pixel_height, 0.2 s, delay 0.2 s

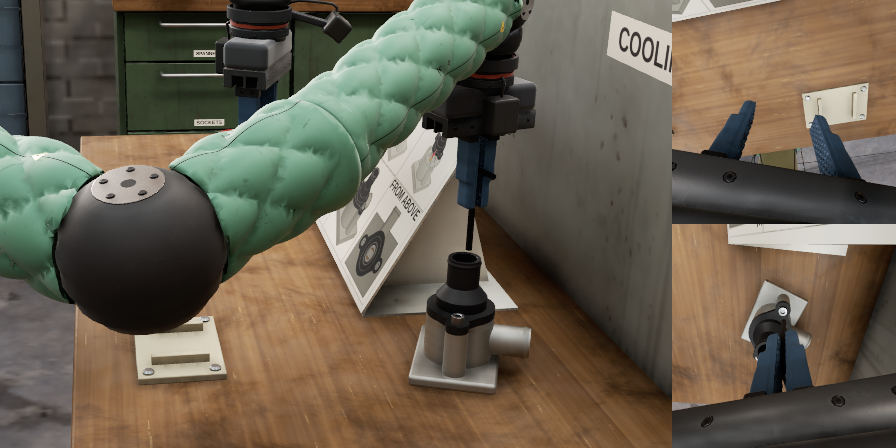R 158 368 1109, 0 100 0, 87 0 49, 6. L -75 341 1186, 0 100 0, -20 0 -98, 56. Base. Camera 543, 1 34 94, 100 -4 0

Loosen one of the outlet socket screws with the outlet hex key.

R468218149501519501494 L257141203 B500500500
